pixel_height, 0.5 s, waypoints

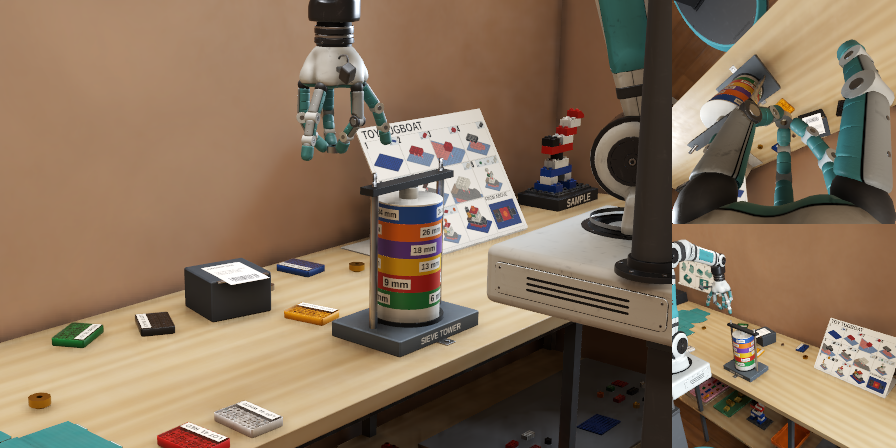R -3 302 1688, 0 100 0, -74 0 67, 16, tips 0 -14 147, 89 -29 145, 9 13 147, -10 14 146, -89 -29 145. Base. Camera 646, 0 25 97, 100 0 0

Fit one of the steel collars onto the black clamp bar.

R371140339500501499485t500512494i500500500m494491494r505493496l500500500 B500501500
